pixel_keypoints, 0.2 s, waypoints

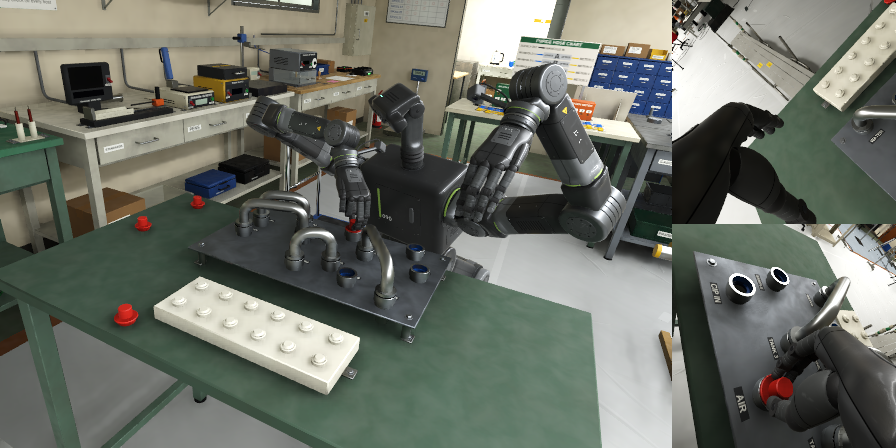R 49 -4 1108, -8 90 42, 34 42 -84, 19, tips 15 27 124, 23 60 125, 5 63 125, -10 43 56, -22 42 51. L 251 -38 778, -8 90 43, 66 -27 70, 96, tips 15 12 123, 21 -106 124, 4 -106 125, -13 -107 122, -28 -104 102. Base. Camera 1411, 8 -90 -43

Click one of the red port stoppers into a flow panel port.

R523429500515491503521502497t500498500i500503500m500503500r500500500l501499501 L656368500653456500625480500 B500500500
